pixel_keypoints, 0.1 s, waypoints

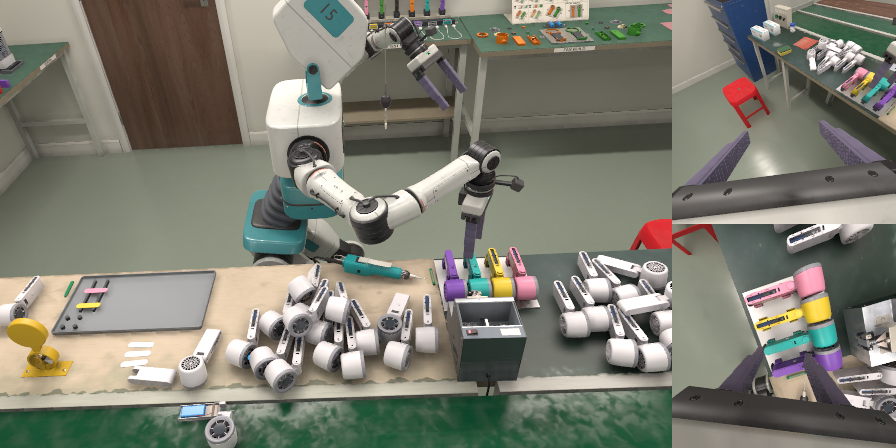R 355 51 1356, 7 79 61, -44 57 -69, 74. L 365 -396 1630, 64 76 10, -54 54 -65, 128. Base. Camera 1752, -6 -79 -61

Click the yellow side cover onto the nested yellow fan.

R639473495642515492626544499 L592264500606323500624296500 B500500500
